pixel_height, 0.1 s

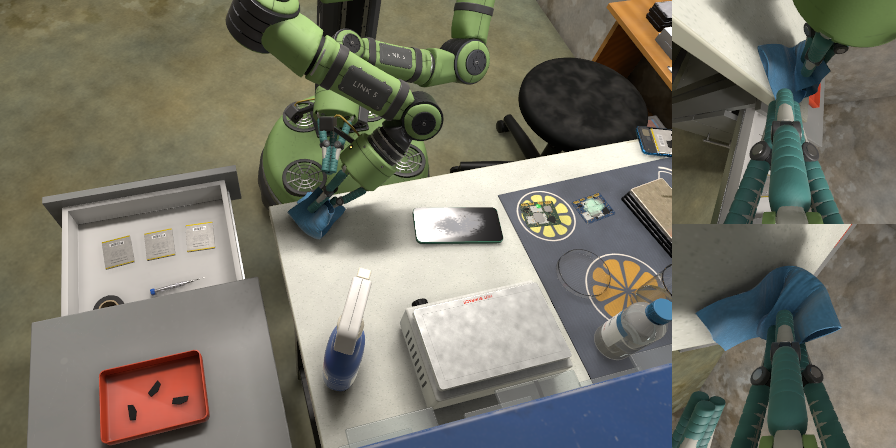R 9 753 481, -68 64 -36, 12 -39 -91, 6. L 29 754 569, -9 35 -93, -3 -94 -35, 2. Camera 1051, 5 86 51, 100 -5 0

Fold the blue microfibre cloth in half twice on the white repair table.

R317211298500511500494 L328168297496500500498
